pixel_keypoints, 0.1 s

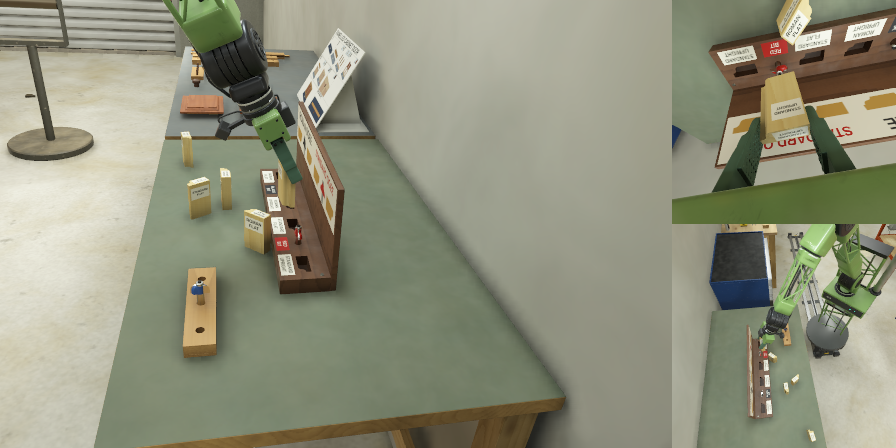R -81 -97 986, 35 74 57, -29 -50 82, 51. Camera 601, 7 -87 -49

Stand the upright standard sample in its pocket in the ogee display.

R440373481471465481465443476
